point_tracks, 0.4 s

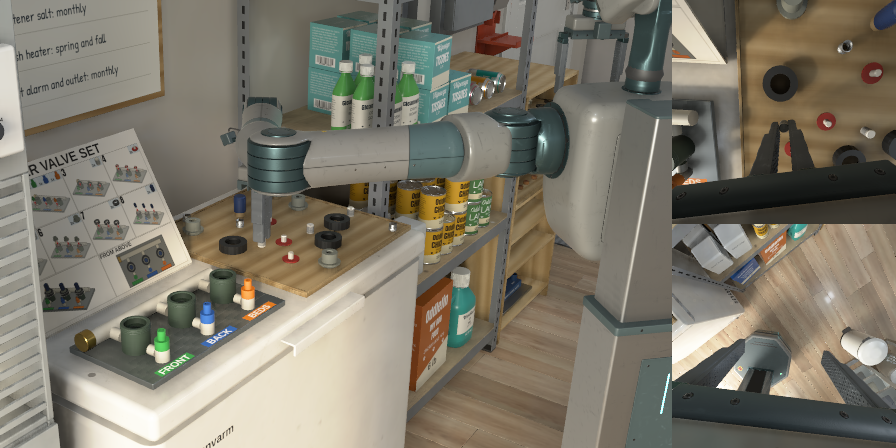R 580 -316 2125, -3 92 39, 97 -6 22, 128. L -155 21 1916, -4 92 40, 37 -35 86, 15. Base. Camera 1691, 4 -92 -40
0: (592.7, 35.3, 2.077)
1: (555.8, 87.8, 2.108)
2: (614.1, 86.2, 2.141)
10: (261.0, 179.4, 1.868)
11: (264.4, 230.1, 1.931)
12: (256.9, 236.2, 1.901)
base: (0.000, 0.000, 0.000)

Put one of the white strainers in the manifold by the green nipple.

0: (592.9, 35.2, 2.077)
1: (556.0, 87.7, 2.108)
2: (614.2, 86.2, 2.141)
10: (244.9, 162.5, 1.791)
11: (248.6, 216.1, 1.852)
12: (241.2, 221.8, 1.824)
